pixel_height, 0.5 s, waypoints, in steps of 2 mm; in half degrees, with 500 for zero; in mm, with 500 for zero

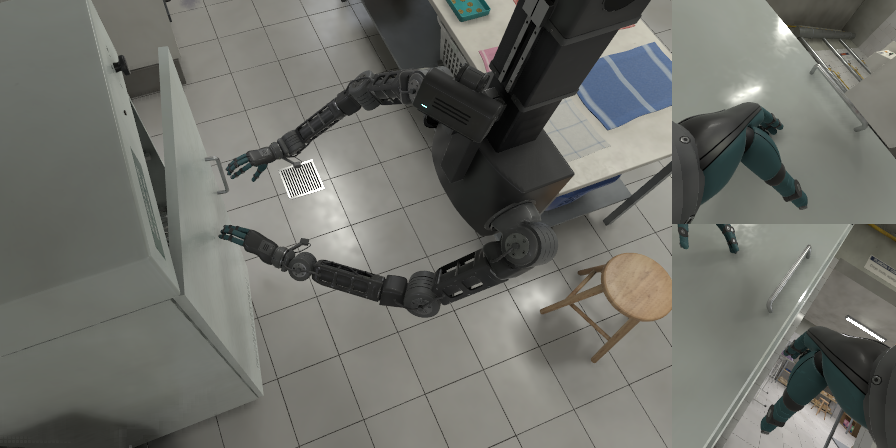R -285 1567 939, -66 63 -40, -55 -77 -31, 96, tips 15 -13 123, 21 101 126, 4 106 125, -13 107 122. L -249 1396 616, -74 61 30, 56 80 -23, 96, tips 15 12 123, 21 -106 124, 4 -106 125, -12 -107 122. Camera 2356, 3 90 43, 100 -3 0

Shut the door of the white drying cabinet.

R242176395500500500500t500500500i500504498m500500500r500500500 L223242481500498495500t500500500i500500500m500500500r500500500
